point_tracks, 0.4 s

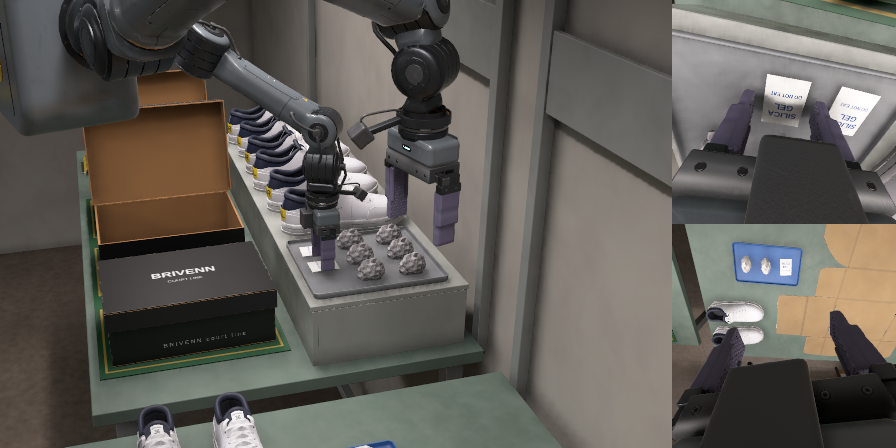R 111 -4 1171, 0 91 41, 52 35 -78, 94. L -27 71 1867, 0 91 41, -28 -39 88, 62. Base. Camera 1004, 0 -91 -42
0: (422.0, 134.1, 1.121)
1: (394.0, 205.4, 1.215)
2: (445.0, 235.4, 1.126)
10: (321.6, 204.6, 1.818)
11: (317.1, 248.5, 1.903)
12: (327.4, 264.9, 1.832)
base: (0.000, 0.000, 0.000)

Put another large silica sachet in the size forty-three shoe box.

0: (421.9, 134.0, 1.121)
1: (393.9, 205.3, 1.215)
2: (444.9, 235.4, 1.126)
10: (321.9, 209.2, 1.823)
11: (319.0, 255.4, 1.896)
12: (325.9, 266.5, 1.849)
